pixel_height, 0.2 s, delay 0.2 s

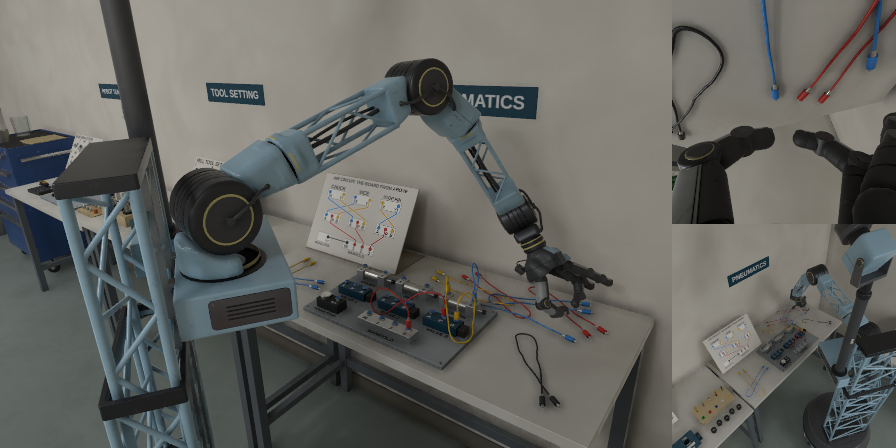R 559 707 1106, 42 81 -41, 84 -17 52, 21, tips 0 -24 157, 30 124 157, 0 21 160, -30 124 157. Camera 795, -2 37 93, 100 6 0

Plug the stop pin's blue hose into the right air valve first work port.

R570315071495498503499t500500500i500499500m500499500r500500501
